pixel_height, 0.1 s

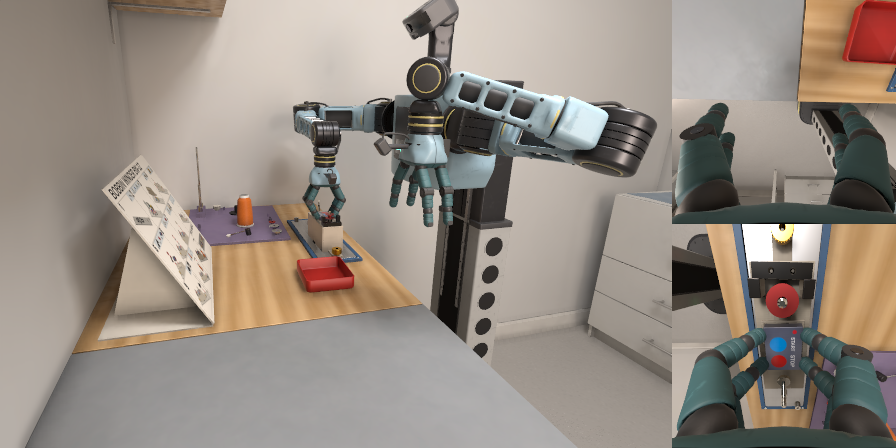R -28 311 1136, 0 100 0, -95 0 -30, 33, tips 19 -25 130, 19 24 131, -19 24 130, -19 -25 130. L 153 187 725, 0 100 0, -31 0 95, 112, tips 19 66 131, 19 -66 131, -19 -66 131, -19 66 131. Base. Camera 406, 1 29 96, 100 -2 0

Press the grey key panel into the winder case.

R323214090500500500485t500525490i501460477m501460477r501541477 L418208219500500500500 B500500500
